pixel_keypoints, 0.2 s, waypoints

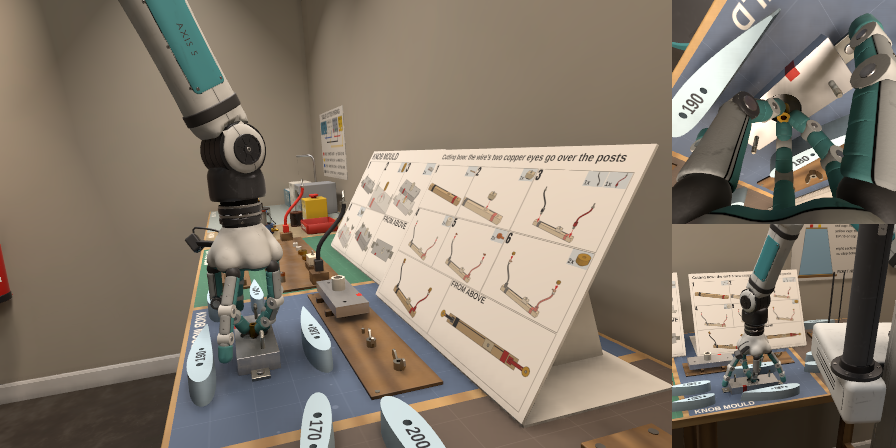R -122 146 639, 8 98 17, 99 -10 12, 8, tips 0 -12 146, 89 -29 145, 7 10 146, -7 10 146, -89 -29 145. Base. Camera 284, -7 -98 -17

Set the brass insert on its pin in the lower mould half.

R409532501410651502424649500t500512493i500500500m493491494r509492494l500500500 B500500500
